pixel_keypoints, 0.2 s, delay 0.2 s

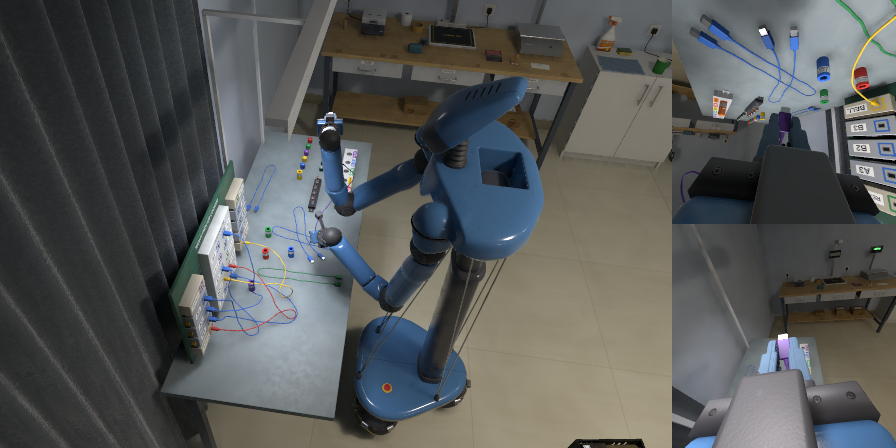R -21 -414 1941, 1 -53 85, 100 -1 -1, 17. L -86 48 2081, -32 -1 95, -94 10 -31, 17. Base. Camera 1686, 5 -70 -71

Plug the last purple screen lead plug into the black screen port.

R488378507484364509489363509 L480523448464520446468521445 B500500500
